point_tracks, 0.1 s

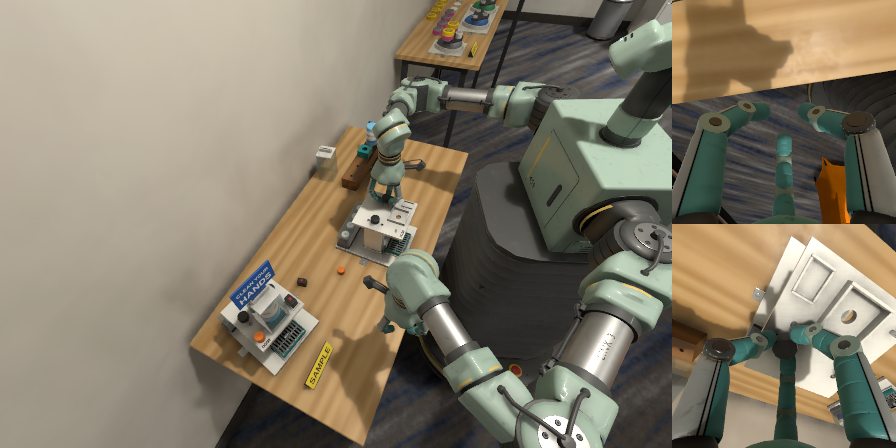R 153 -82 954, 7 61 79, -46 73 -51, 21, tips 0 -17 146, 19 5 146, -13 13 146. L 153 234 743, 7 61 79, 9 -79 60, 34, tips 0 25 147, 22 -12 147, -22 -13 147. Base. Camera 884, -7 -61 -79
0: (387.5, 166.5, 0.859)
1: (387.7, 191.5, 0.965)
2: (382.7, 200.6, 0.944)
3: (0.000, -0.017, 0.146)
4: (0.019, 0.005, 0.146)
5: (-0.013, 0.013, 0.146)
10: (404.9, 301.1, 0.648)
11: (399.4, 311.0, 0.759)
12: (400.2, 333.4, 0.727)
13: (0.000, 0.025, 0.147)
14: (0.022, -0.012, 0.147)
15: (-0.022, -0.013, 0.147)
base: (0.000, 0.000, 0.000)

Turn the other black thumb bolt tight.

0: (387.3, 166.8, 0.858)
1: (387.2, 191.4, 0.965)
2: (382.9, 201.2, 0.942)
3: (0.000, -0.019, 0.146)
4: (0.020, 0.006, 0.146)
5: (-0.015, 0.014, 0.146)
10: (399.2, 289.6, 0.642)
11: (394.2, 301.2, 0.753)
12: (395.5, 323.4, 0.721)
